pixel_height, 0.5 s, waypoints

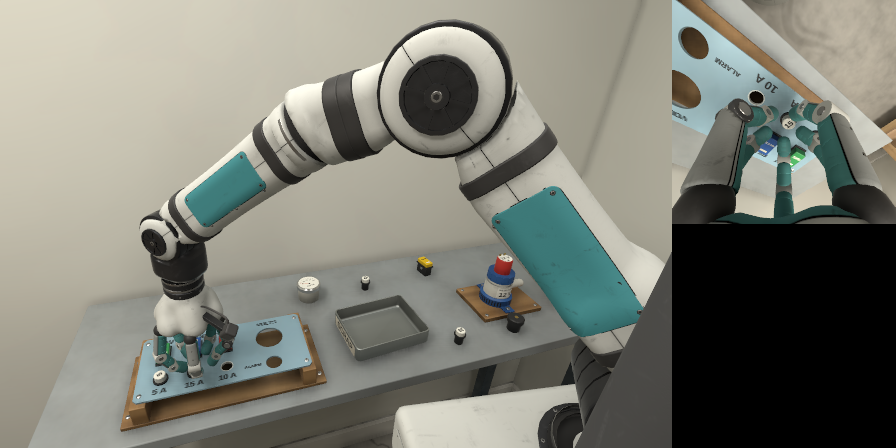R -229 506 471, -2 100 1, -100 -2 -2, 32, tips 0 -24 146, 23 -8 147, 14 19 146, -14 19 146, -22 -7 146. Base. Camera 590, 1 46 89, 100 -2 0

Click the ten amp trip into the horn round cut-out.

R278325125527502541505t500498500i502499500m501502500r499502500l498499500
